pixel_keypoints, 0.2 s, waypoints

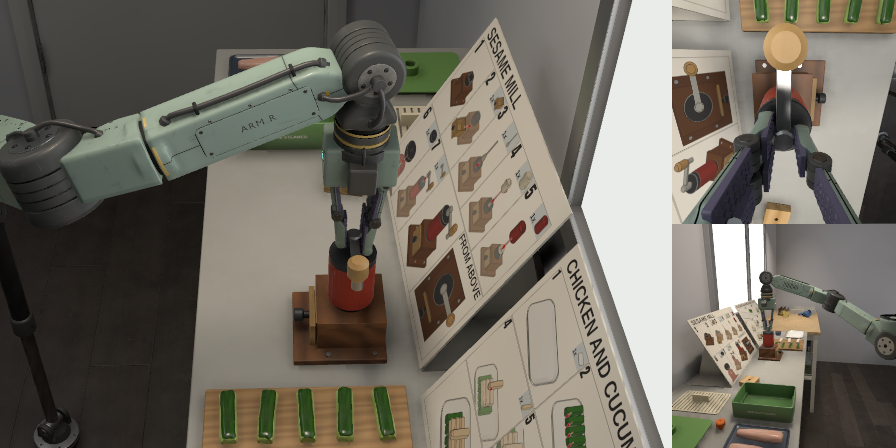R 22 11 1226, -5 74 67, -100 0 -7, 17. Base. Camera 1006, 2 -74 -67

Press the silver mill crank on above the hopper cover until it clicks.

R522421514524533513508533514 B500500500
